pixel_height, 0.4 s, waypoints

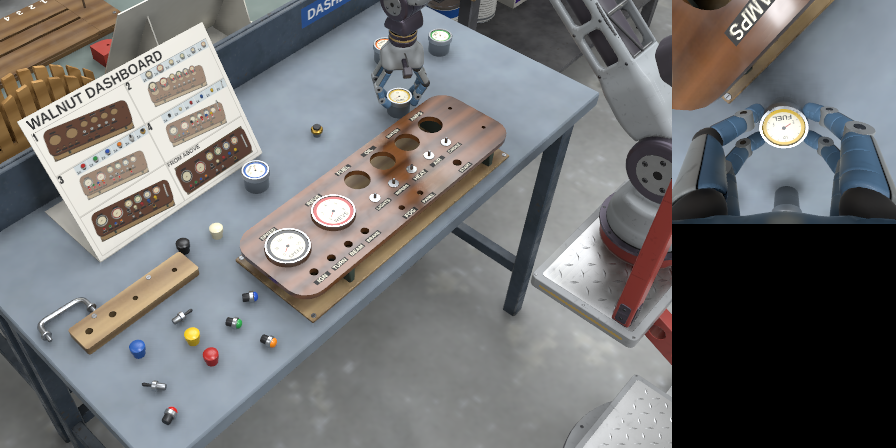R 139 1138 1410, 1 100 0, -99 1 -12, 42, tips 19 -29 147, 18 29 146, -18 31 147, -18 -31 147. Base. Camera 1184, 0 74 67, 100 0 0

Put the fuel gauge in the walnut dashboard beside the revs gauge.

R397091062500499500483t500519494i500475492m500473492r500526491 B500500500
